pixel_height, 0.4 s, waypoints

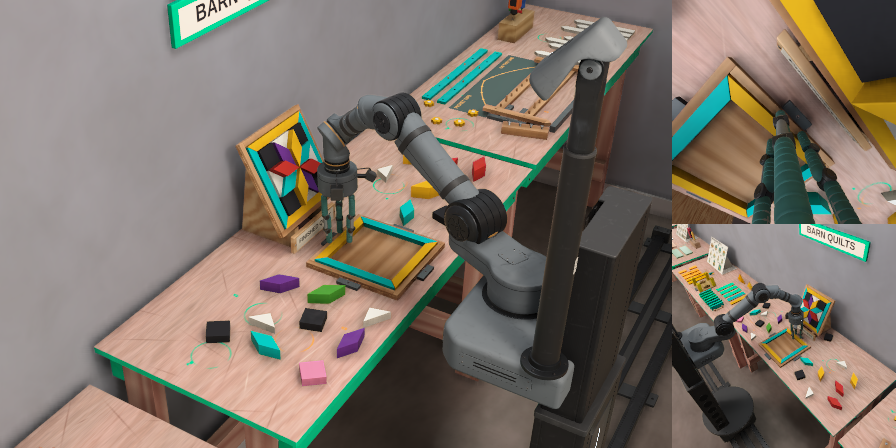R 9 1344 1972, 3 100 -1, -85 3 52, 44. Base. Camera 1377, 0 55 83, 100 0 0

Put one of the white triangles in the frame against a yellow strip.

R337227058500498501500 B500500500
